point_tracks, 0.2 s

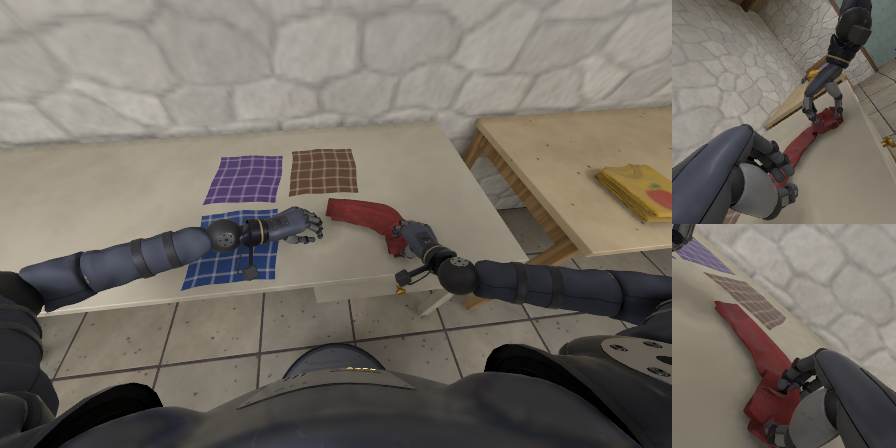R 187 55 652, -8 25 97, -22 -95 22, 39, tips 16 20 124, 21 73 125, 4 75 125, -12 72 122, -27 74 109. L -58 34 606, 48 31 82, -77 60 23, 8, tips 15 -35 124, 21 -58 125, 4 -58 125, -12 -59 122, -28 -61 109. Base. Head -5 55. Camera 1394, 0 -57 -82
0: (417.2, 233.4, 0.536)
1: (402.1, 251.7, 0.645)
2: (396.3, 232.0, 0.659)
3: (0.016, 0.020, 0.124)
4: (0.021, 0.073, 0.125)
5: (0.004, 0.075, 0.125)
6: (-0.012, 0.072, 0.122)
7: (-0.027, 0.074, 0.109)
10: (284.0, 221.9, 0.508)
11: (309.9, 238.7, 0.609)
12: (317.6, 232.7, 0.603)
13: (0.015, -0.035, 0.124)
14: (0.021, -0.058, 0.125)
15: (0.004, -0.058, 0.125)
16: (-0.012, -0.059, 0.122)
17: (-0.028, -0.061, 0.109)
base: (0.000, 0.000, 0.000)
head: (-0.087, 0.959)

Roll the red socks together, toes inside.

0: (421.2, 242.6, 0.527)
1: (402.9, 252.5, 0.643)
2: (399.2, 236.5, 0.648)
3: (0.015, 0.027, 0.123)
4: (0.021, 0.068, 0.125)
5: (0.004, 0.070, 0.125)
6: (-0.012, 0.070, 0.122)
7: (-0.027, 0.072, 0.109)
10: (284.2, 221.8, 0.508)
11: (310.0, 238.7, 0.610)
12: (317.7, 232.7, 0.603)
